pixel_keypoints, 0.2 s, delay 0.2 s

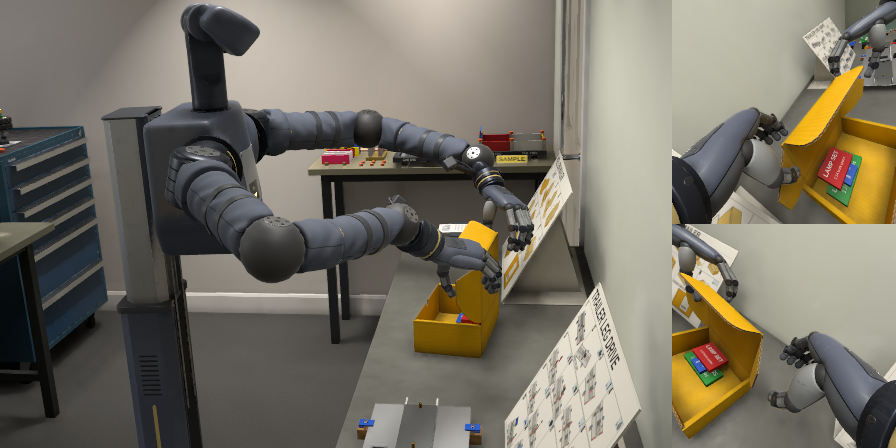R 248 116 1576, 23 79 57, 96 -29 2, 52, tips 15 13 124, 21 80 125, 4 80 126, -13 81 122, -28 83 109. L 352 44 1801, -8 99 -8, -55 2 83, 53, tips 15 -13 124, 21 -81 126, 4 -81 125, -13 -81 122, -28 -83 109. Base. Camera 736, -6 -96 -28

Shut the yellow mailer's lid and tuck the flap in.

R623516500612600500651582500t499499500i500500500m500500500r500500500l500500501 L666447500652529499674529502t500500500i500500500m500500500r500500500l500501500 B500500500
